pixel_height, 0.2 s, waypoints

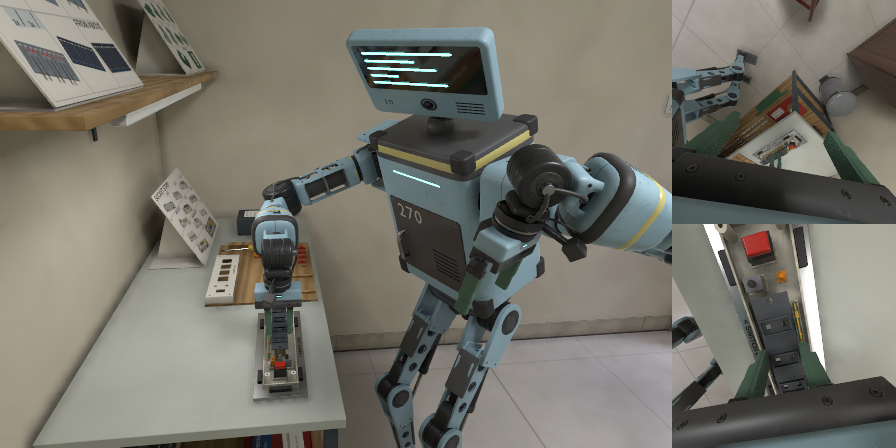R -132 648 973, 0 100 1, -99 0 -13, 39. L 242 353 638, -17 97 19, -74 0 -67, 110. Base. Camera 715, 1 35 94, 100 -2 0

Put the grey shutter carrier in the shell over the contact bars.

R279331057499500500490 L483291363 B500500500
